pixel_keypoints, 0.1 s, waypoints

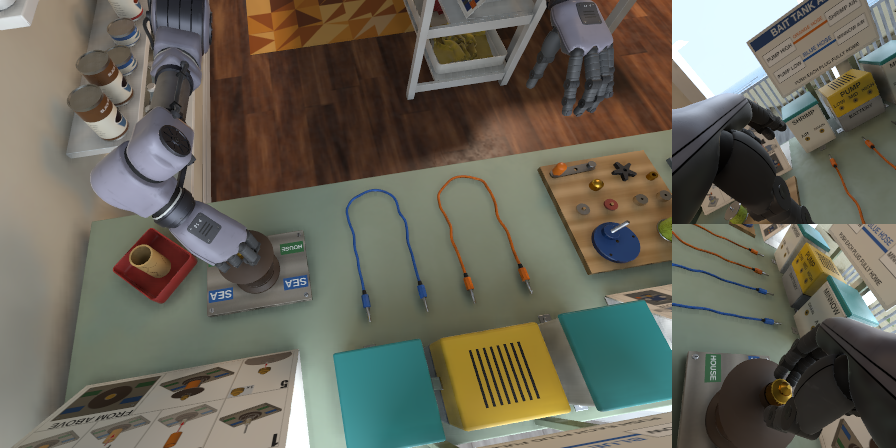R -177 45 639, 2 42 91, 90 39 -21, 30, tips 15 24 125, 22 69 126, 5 69 126, -11 40 66, -27 38 60. L 377 -227 610, 2 74 67, -18 -66 73, 96, tips 15 12 123, 26 -105 124, 5 -106 125, -16 -106 122, -40 -102 103. Base. Camera 740, -4 -42 -91

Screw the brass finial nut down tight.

R380493497391535490414534505t500504500i500495500m500496500r500500500l500500500 L745189499693287500734326502 B500500500
